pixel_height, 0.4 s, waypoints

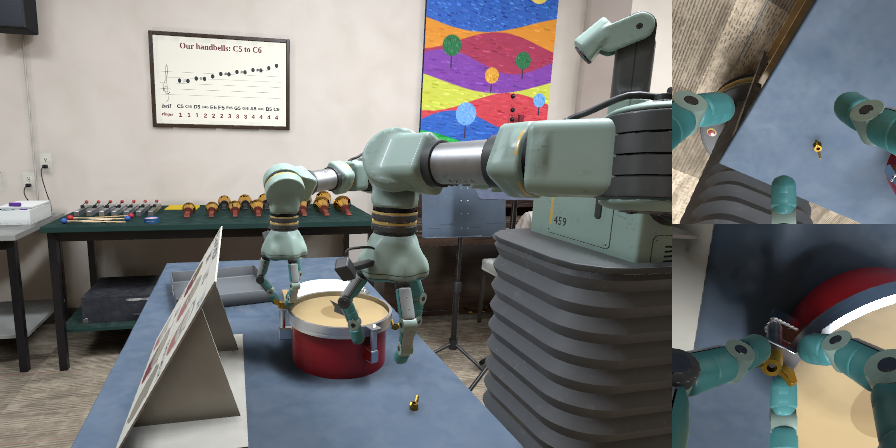R -103 333 947, 0 100 0, 100 0 2, 22, tips 0 -18 146, 16 9 146, -17 10 147. L 78 267 600, 0 100 0, -96 0 28, 69, tips 0 43 147, 36 -21 147, -36 -21 147. Base. Camera 462, 0 18 98, 100 -2 0

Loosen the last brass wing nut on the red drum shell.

R279296130499378500501t500498500i500500500m501500500 L388337195500500500513t500506500i505497500m495497500 B500500500
